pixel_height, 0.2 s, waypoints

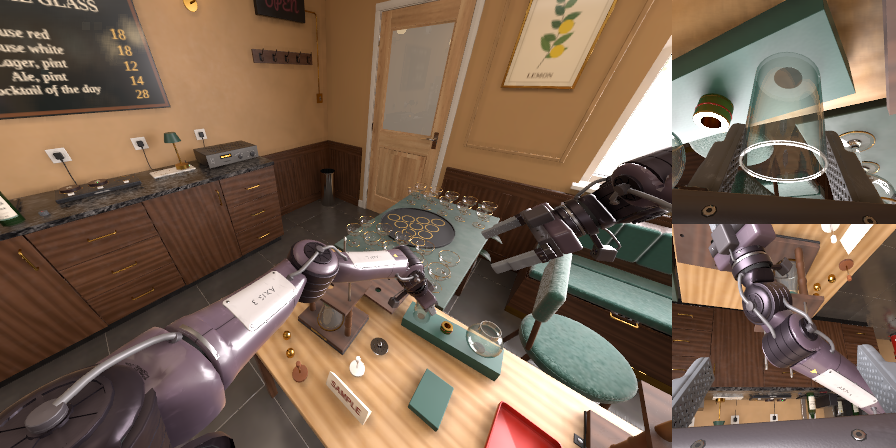R 343 313 379, -66 71 25, -35 0 -94, 110. L 307 651 494, 47 86 17, -34 0 94, 57. Base. Head 30 33. Camera 766, 0 55 84, 100 0 0

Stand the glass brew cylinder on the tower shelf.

R493248453500500500500 L425303114500500500490 B500500500 E500500
